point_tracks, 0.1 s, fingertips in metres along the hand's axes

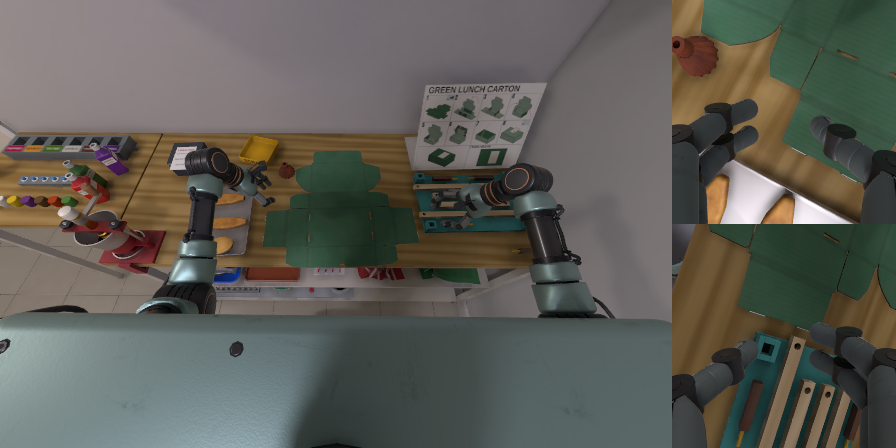R 319 -32 722, -40 26 88, -37 -92 11, 39, tips 0 -29 145, 12 28 147, -12 28 147. L -219 -103 768, 32 15 93, 42 86 -28, 40, tips 0 29 145, 12 -28 146, -12 -28 146. Base. Head 1 62. Camera 760, 0 -47 -88
0: (476.7, 198.6, 0.617)
1: (444.3, 221.4, 0.719)
2: (436.2, 203.4, 0.726)
3 thumb: (0.000, -0.029, 0.145)
4 index: (0.012, 0.028, 0.147)
5 middle: (-0.012, 0.028, 0.147)
10: (241.5, 179.2, 0.656)
11: (270.4, 198.8, 0.759)
12: (264.0, 183.6, 0.776)
13 thumb: (0.000, 0.029, 0.145)
14 index: (0.012, -0.028, 0.146)
15 middle: (-0.012, -0.028, 0.146)
base: (0.000, 0.000, 0.000)
head: (0.010, 1.080)

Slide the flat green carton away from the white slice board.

0: (459.8, 192.9, 0.650)
1: (429.0, 213.8, 0.753)
2: (423.9, 195.8, 0.760)
10: (245.1, 181.8, 0.681)
11: (273.6, 200.0, 0.783)
12: (269.5, 183.8, 0.798)
13 thumb: (0.000, 0.029, 0.146)
